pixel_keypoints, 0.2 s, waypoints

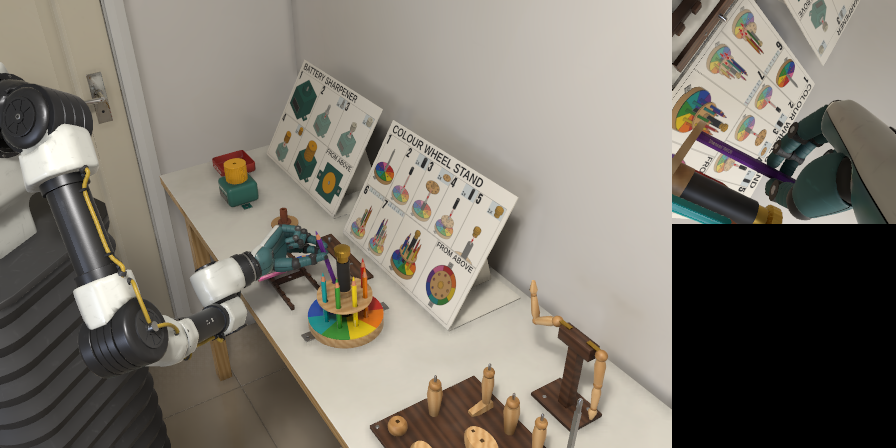R -30 56 1353, 100 -2 -3, 1 -59 80, 7, tips 15 35 125, 24 58 126, 7 57 126, -10 41 63, -21 40 57. Base. Camera 1746, -5 -83 -55

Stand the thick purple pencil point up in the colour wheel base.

R423544500483547502483538498t500502500i500499500m500498499r500500500l500500500 B500500500
